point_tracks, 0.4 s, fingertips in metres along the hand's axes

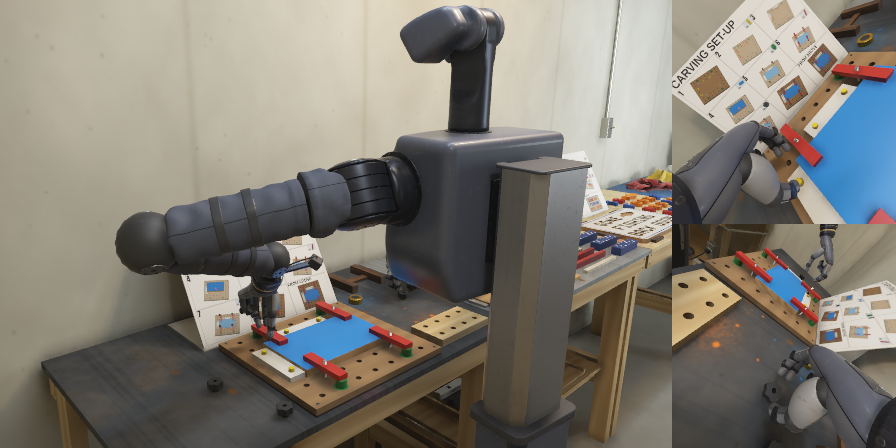R 196 173 1641, 0 96 26, -77 17 -62, 42, tips 15 18 124, 24 76 125, 7 76 125, -10 41 66, -21 40 59. L -156 230 1275, 0 96 27, 41 25 -88, 43, tips 15 -18 124, 24 -76 125, 6 -76 125, -10 -40 66, -21 -39 60. Base. Camera 628, 0 -96 -26
0: (404.6, 243.2, 1.609)
1: (410.6, 280.6, 1.661)
2: (395.6, 285.7, 1.622)
3 thumb: (0.015, 0.018, 0.124)
4 index: (0.024, 0.076, 0.125)
5 middle: (0.007, 0.076, 0.125)
6 ring: (-0.010, 0.041, 0.066)
7 little: (-0.021, 0.040, 0.059)
10: (263.4, 275.5, 1.242)
11: (269.6, 331.7, 1.247)
12: (261.0, 320.3, 1.302)
13 thumb: (0.015, -0.018, 0.124)
14 index: (0.024, -0.076, 0.125)
15 middle: (0.006, -0.076, 0.125)
16 ring: (-0.010, -0.040, 0.066)
17 little: (-0.021, -0.039, 0.060)
base: (0.000, 0.000, 0.000)

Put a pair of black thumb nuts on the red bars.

0: (404.6, 243.2, 1.609)
1: (410.6, 280.6, 1.660)
2: (395.5, 285.7, 1.622)
7 little: (-0.022, 0.040, 0.059)
10: (243.1, 283.6, 1.198)
11: (253.7, 340.7, 1.208)
12: (237.5, 330.7, 1.253)
17 little: (-0.021, -0.039, 0.059)
